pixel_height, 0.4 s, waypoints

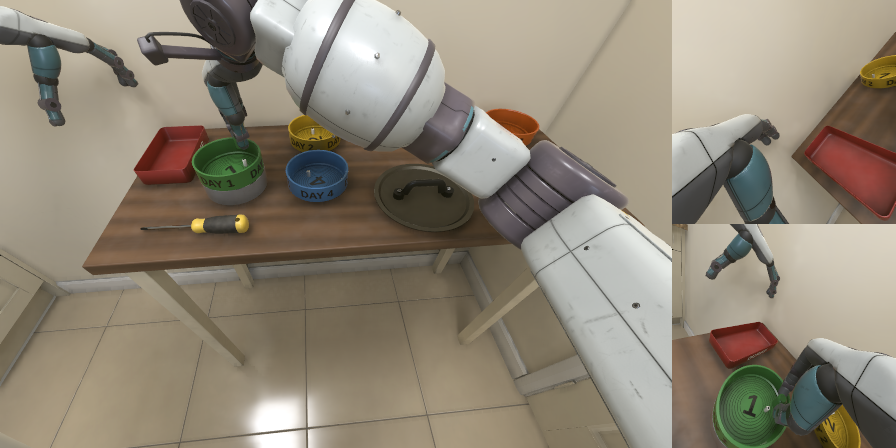R -189 284 473, -1 100 0, -48 0 88, 4, tips 22 39 153, 25 71 155, 9 55 82. L -496 258 558, 0 100 0, -28 0 -96, 119, tips 22 30 142, 30 -146 143, 6 -146 144. Base. Camera 396, 0 76 65, 100 0 0

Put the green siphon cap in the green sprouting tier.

R239142095500500500496t500504499i501495499m500500500 L097100138t500500500i500499500 B500500500
